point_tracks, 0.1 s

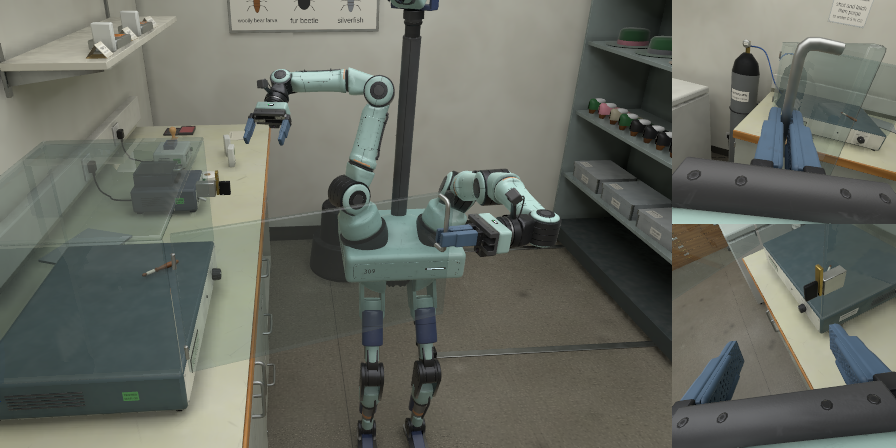R -207 -245 1636, -19 84 -50, -97 -8 23, 94. L 216 27 1135, -97 8 -25, -26 -42 87, 10. Camera 1741, 0 -90 -44
0: (273.0, 106.7, 1.697)
1: (281.9, 138.5, 1.623)
2: (244.5, 136.8, 1.649)
10: (497.2, 231.5, 1.165)
11: (440.2, 233.2, 1.148)
12: (446.6, 239.9, 1.122)

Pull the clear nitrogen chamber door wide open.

0: (273.0, 106.7, 1.697)
1: (281.8, 138.5, 1.623)
2: (244.4, 136.9, 1.649)
10: (497.0, 231.4, 1.165)
11: (438.6, 231.9, 1.153)
12: (448.0, 241.7, 1.116)
